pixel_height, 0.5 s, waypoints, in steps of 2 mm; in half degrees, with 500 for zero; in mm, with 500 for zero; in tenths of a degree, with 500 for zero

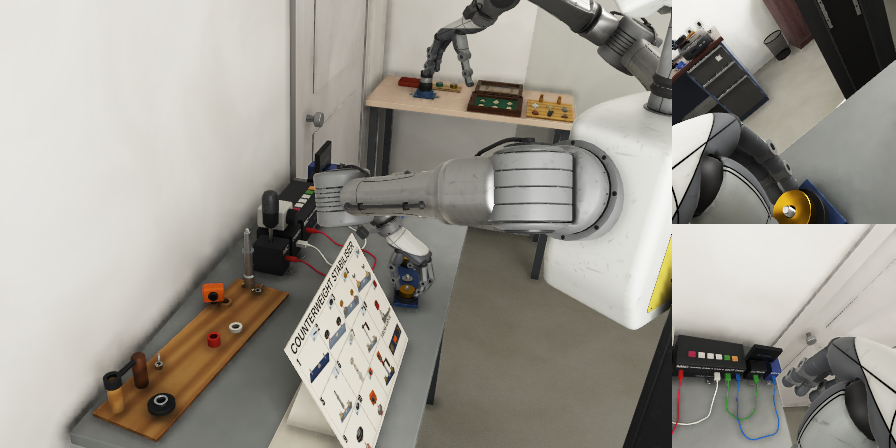R 267 379 1428, 0 100 0, -60 0 80, 104, tips 9 -10 133, 25 112 135, 7 113 135, -11 113 131. L 200 844 1247, -1 100 0, -93 -1 37, 31, tips 14 -24 134, 25 -71 135, 7 -71 135, -11 -46 60. Base. Camera 1703, 1 48 88, 100 -3 0

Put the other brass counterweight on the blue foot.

R447074662 L407286431500500500502t500501500i500499500m500499500r500501501 B500500500
